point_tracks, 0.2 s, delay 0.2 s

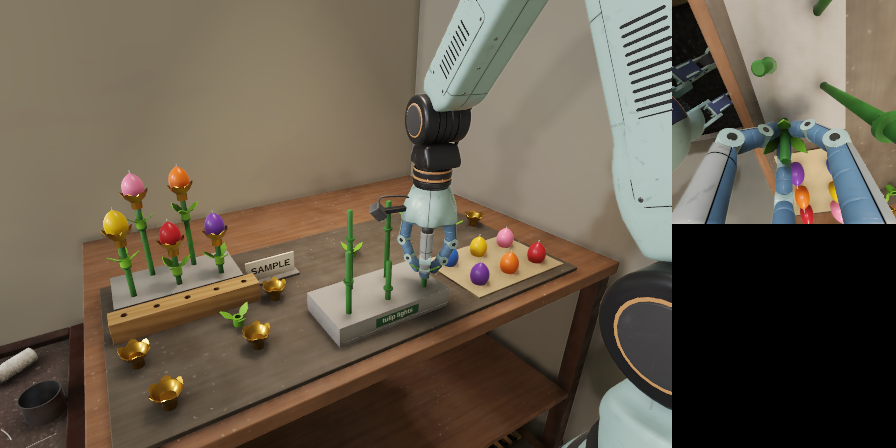R 153 73 725, 2 91 42, 23 -41 88, 11, tips 0 -12 146, 12 7 146, -13 7 146. Base. Camera 452, -2 -91 -41
0: (429.1, 200.7, 0.675)
1: (423.4, 270.3, 0.711)
2: (424.3, 261.3, 0.738)
3: (0.000, -0.012, 0.146)
4: (0.012, 0.007, 0.146)
5: (-0.013, 0.007, 0.146)
base: (0.000, 0.000, 0.000)

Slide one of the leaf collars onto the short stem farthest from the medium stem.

0: (429.7, 193.9, 0.670)
1: (423.8, 265.7, 0.702)
2: (424.9, 254.2, 0.738)
3: (0.000, -0.018, 0.146)
4: (0.017, 0.009, 0.147)
5: (-0.017, 0.010, 0.147)
